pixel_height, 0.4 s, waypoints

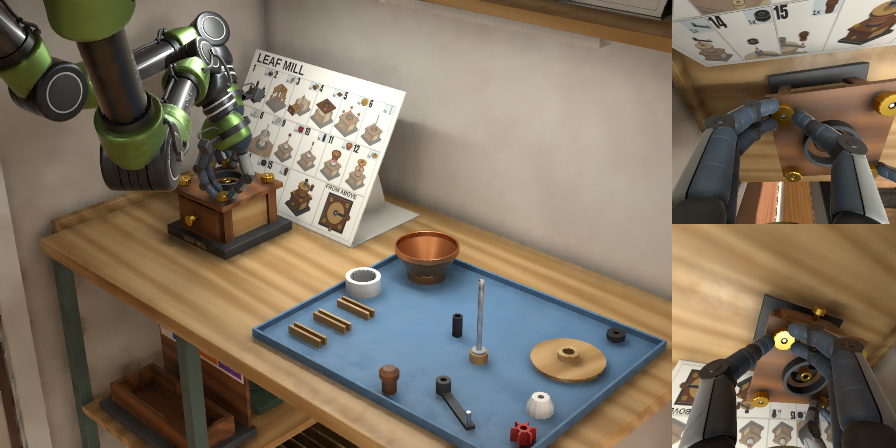R -223 756 1705, -14 99 5, -93 -15 33, 15, tips 0 -19 145, 12 13 145, -12 14 146. L -227 757 1861, -2 100 4, 54 5 -84, 14, tips 0 17 144, 12 -14 146, -12 -14 146. Base. Camera 880, -1 44 90, 100 3 0

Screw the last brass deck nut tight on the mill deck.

R222189124499463499509t500495500i500505500m500504500 L228157123499464499509t500505500i500495500m500496500 B500500500
